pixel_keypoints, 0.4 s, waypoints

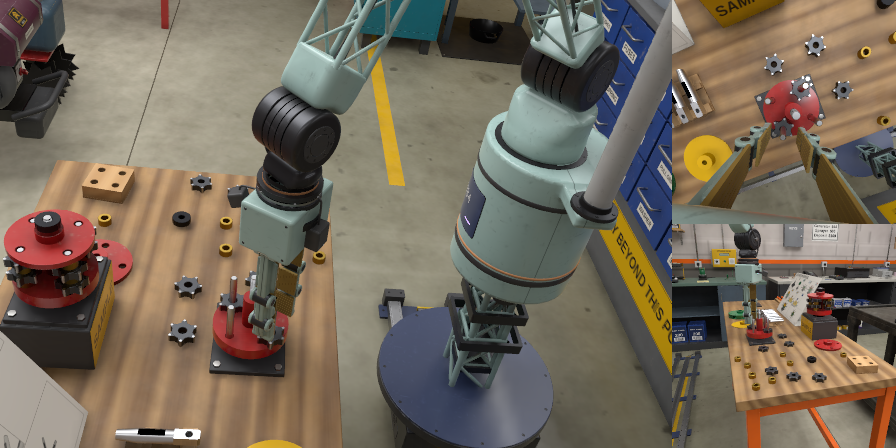R -96 139 1116, -13 77 63, 46 -51 73, 51. Camera 924, 13 -77 -63

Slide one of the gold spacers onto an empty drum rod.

R461472507445578510461544504
